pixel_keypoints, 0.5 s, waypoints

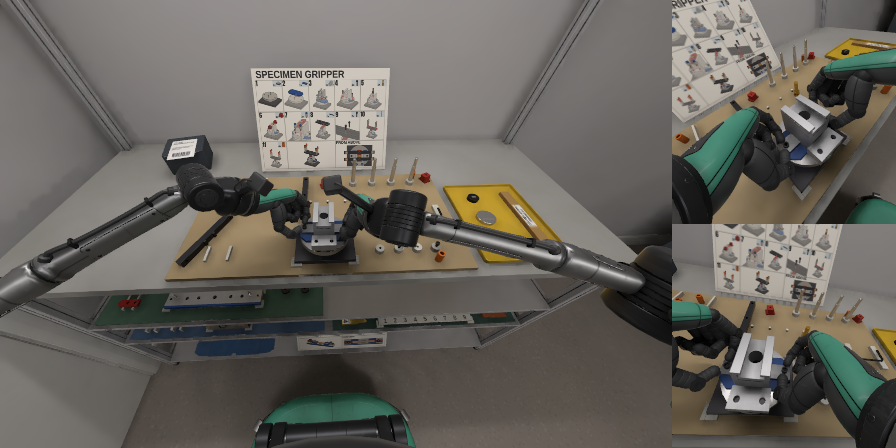R 15 10 507, -44 51 74, 24 -72 65, 5, tips 17 33 107, 18 61 108, 6 44 74, -10 40 66, -21 39 59. L -73 12 502, 41 72 55, -37 69 -62, 4, tips 17 -34 106, 18 -61 108, 7 -43 73, -10 -40 66, -22 -40 59. Base. Head -3 40. Camera 456, 1 -67 -75

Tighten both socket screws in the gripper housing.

R530436563509508502504501490t500502500i500500500m500500500r500500500l500500500 L433464429469509503466502494t500498500i500502500m500500501r500500500l501500500 B500500500
